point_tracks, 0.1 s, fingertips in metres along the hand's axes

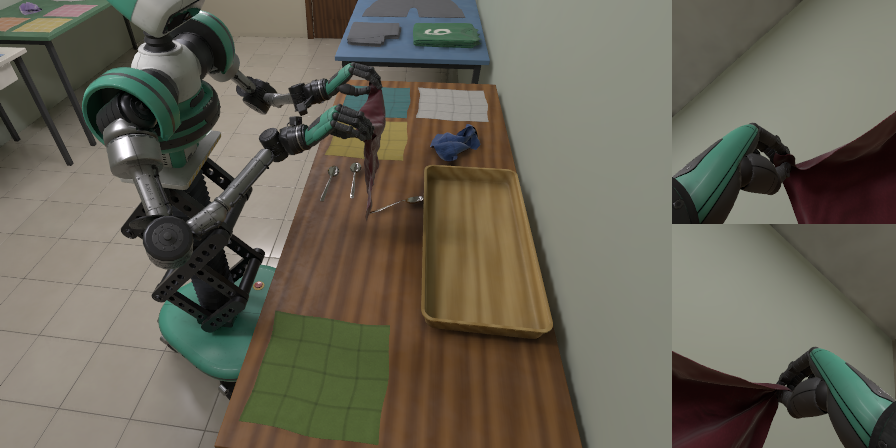R 71 -209 1024, 95 30 8, 27 -69 -67, 0, tips 14 46 122, 20 54 125, 3 53 124, -13 50 122, -28 52 109. L 108 -364 1218, 95 32 4, -27 72 64, 0, tips 15 -48 121, 23 -58 125, 4 -55 124, -13 -52 122, -27 -54 109. Base. Camera 1680, -3 -75 -66
0: (315.8, 113.6, 1.014)
1: (365.1, 134.1, 1.031)
2: (367.9, 126.8, 1.017)
3 thumb: (0.014, 0.046, 0.122)
4 index: (0.020, 0.054, 0.125)
5 middle: (0.003, 0.053, 0.124)
6 ring: (-0.013, 0.050, 0.122)
7 little: (-0.028, 0.052, 0.109)
10: (332.9, 72.8, 1.213)
11: (373.9, 91.2, 1.225)
12: (376.3, 84.4, 1.212)
13 thumb: (0.015, -0.048, 0.121)
14 index: (0.023, -0.058, 0.125)
15 middle: (0.004, -0.055, 0.124)
16 ring: (-0.013, -0.052, 0.122)
17 little: (-0.027, -0.054, 0.109)
base: (0.000, 0.000, 0.000)

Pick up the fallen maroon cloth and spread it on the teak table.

0: (316.2, 117.3, 1.014)
1: (365.6, 137.1, 1.033)
2: (368.4, 129.8, 1.020)
3 thumb: (0.018, 0.066, 0.112)
4 index: (0.020, 0.041, 0.119)
5 middle: (0.004, 0.049, 0.121)
7 little: (-0.028, 0.053, 0.109)
10: (334.2, 70.6, 1.210)
11: (375.3, 89.0, 1.224)
12: (377.8, 82.4, 1.210)
13 thumb: (0.018, -0.064, 0.112)
14 index: (0.021, -0.043, 0.119)
15 middle: (0.005, -0.051, 0.122)
